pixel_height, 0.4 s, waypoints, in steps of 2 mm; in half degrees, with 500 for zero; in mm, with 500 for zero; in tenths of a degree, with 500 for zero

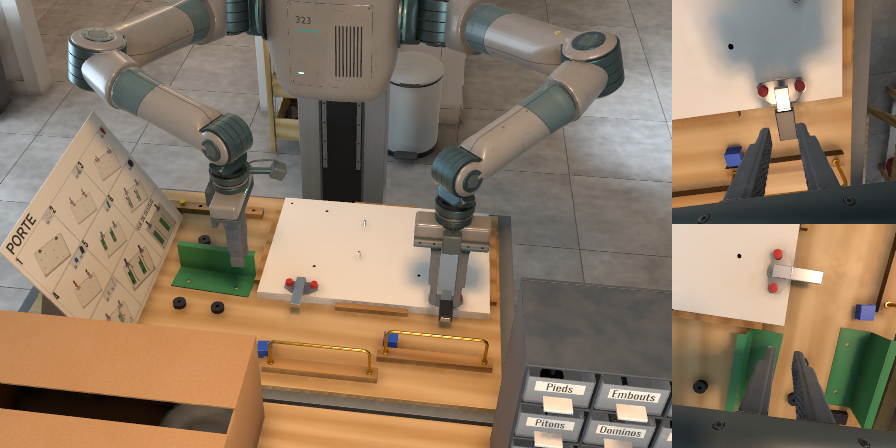R -188 1009 1107, 0 100 0, -14 0 -99, 21. L 190 1051 1036, -2 99 -15, 99 0 -13, 32. Base. Camera 1935, -1 65 76, 100 1 0

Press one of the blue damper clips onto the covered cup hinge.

R238254463 L393320435515500498510
